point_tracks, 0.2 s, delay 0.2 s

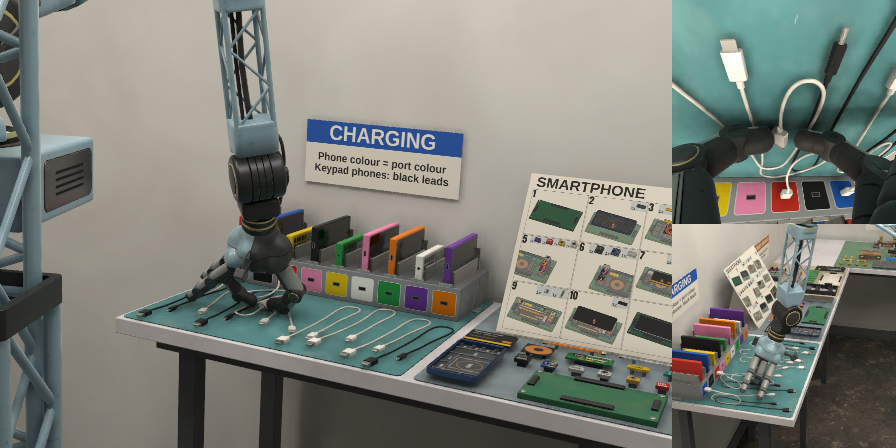R -133 148 1700, -2 82 57, -94 -20 27, 18, tips 0 -22 157, 30 125 157, 0 20 160, -30 125 157. Camera 495, 5 -98 -20
0: (259.2, 251.6, 1.631)
1: (271.1, 307.2, 1.695)
2: (251.5, 302.4, 1.705)
3: (0.000, -0.022, 0.157)
4: (0.030, 0.125, 0.157)
5: (0.000, 0.020, 0.160)
6: (-0.030, 0.125, 0.157)

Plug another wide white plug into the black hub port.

0: (266.1, 250.3, 1.630)
1: (268.1, 304.7, 1.697)
2: (258.2, 301.1, 1.702)
3: (0.000, -0.016, 0.155)
4: (0.030, 0.121, 0.160)
5: (0.000, 0.010, 0.155)
6: (-0.030, 0.121, 0.160)
